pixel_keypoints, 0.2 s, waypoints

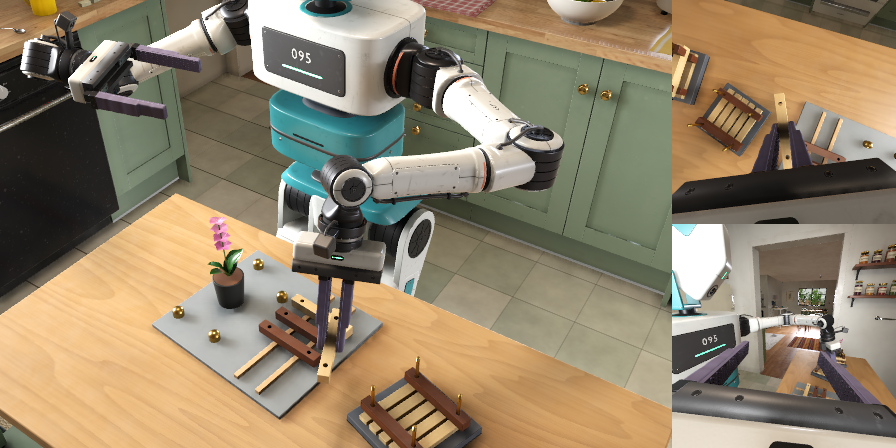R -269 -232 1228, 96 22 -18, -28 69 -67, 128. L -7 178 1105, -8 92 39, -99 -14 11, 17. Base. Camera 952, -1 -79 -61

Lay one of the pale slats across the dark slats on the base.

R278276500 L535568486517670489529677486 B500500500
